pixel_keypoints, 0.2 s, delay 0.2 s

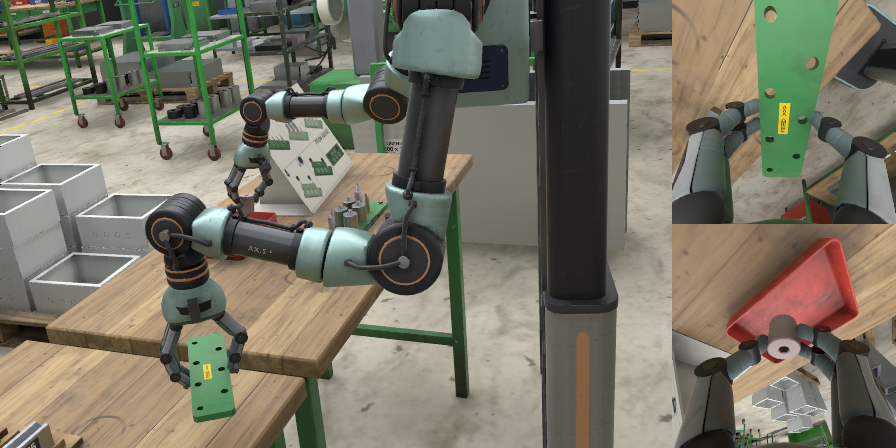R -214 -62 1874, -17 86 48, -83 14 -55, 26, tips 0 -24 145, 12 20 146, -12 19 146. L -191 216 1157, 11 92 37, 97 -18 16, 52, tips 0 37 145, 12 -31 147, -12 -32 147. Base. Camera 722, -11 -92 -37

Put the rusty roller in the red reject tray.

R407426502404487505397494505t500519493i500487496m500487496 L357605499390707498352719500t500472493i500523494m500525492 B500500500
